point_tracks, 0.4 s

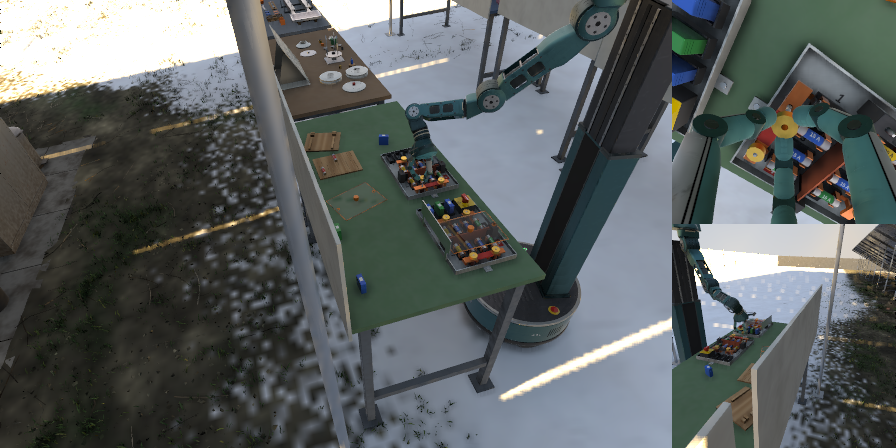R 341 -185 1536, 12 82 57, -29 -52 81, 20, tips 0 -17 152, 16 9 152, -17 10 152. Base. Camera 1890, -9 -72 -69
0: (422.5, 147.3, 1.468)
1: (424.7, 177.9, 1.519)
2: (419.8, 173.6, 1.552)
3: (0.000, -0.017, 0.152)
4: (0.016, 0.009, 0.152)
5: (-0.017, 0.010, 0.152)
base: (0.000, 0.000, 0.000)

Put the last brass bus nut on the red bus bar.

0: (422.3, 149.0, 1.470)
1: (423.3, 178.6, 1.529)
2: (420.2, 175.8, 1.549)
3: (0.000, -0.006, 0.147)
4: (-0.001, 0.002, 0.144)
5: (-0.001, 0.001, 0.143)
